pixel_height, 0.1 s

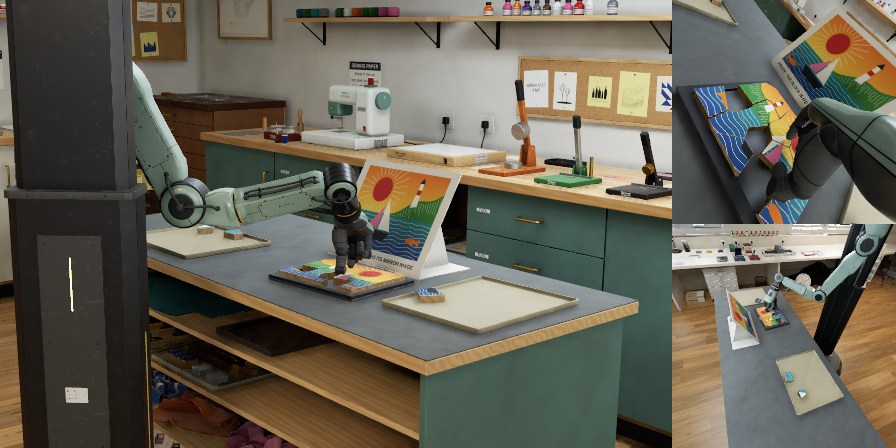R 29 561 2236, 0 100 0, 30 0 95, 28, tips 22 24 129, 22 89 130, 8 52 83, -13 49 73. Base. Camera 599, 0 20 98, 100 0 0

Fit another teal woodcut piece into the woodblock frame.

R347270040500500500499t500501500i500500500m500500506r500499506 B500500500
